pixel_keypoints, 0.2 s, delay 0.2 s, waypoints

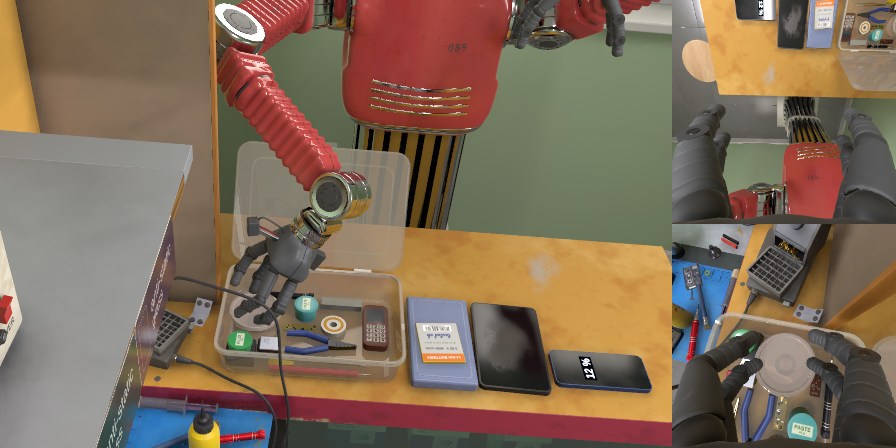R -140 119 1222, -62 68 39, -19 -61 77, 54, tips 18 -35 146, 18 35 147, -18 35 146, -18 -35 146. L 355 -284 1177, -8 78 62, -100 -8 -3, 126, tips 18 74 147, 18 -74 147, -18 -74 147, -18 74 147. Camera 933, 8 -78 -62

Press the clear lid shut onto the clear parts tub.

R456549511415648510410598512t500501500i500500500m500500502r500498502 L750124499682219499775230499
